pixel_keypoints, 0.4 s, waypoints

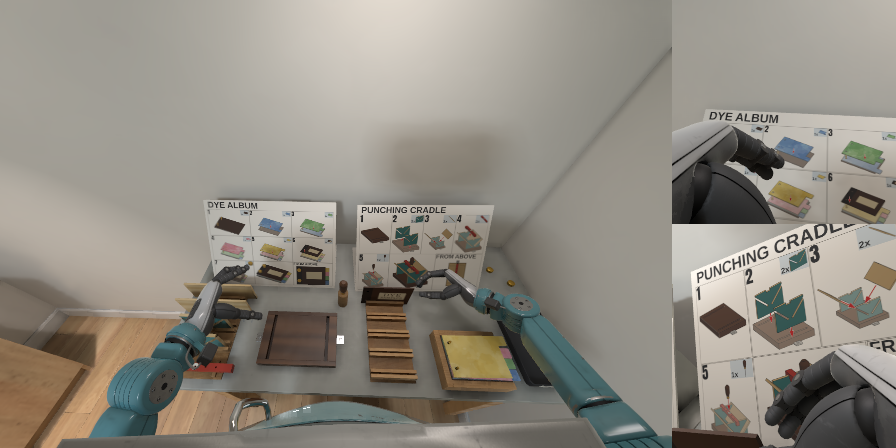R 254 190 658, -87 33 37, 3 -71 70, 17, tips 16 31 124, 23 63 125, 6 63 125. L -201 159 525, 58 7 81, 42 82 -38, 96, tips 15 12 123, 21 -106 124, 4 -106 125. Base. Camera 717, 0 -70 -72

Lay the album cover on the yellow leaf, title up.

R617583519575601526573592509t499509500i500492500m500491500 L358615500 B500500500
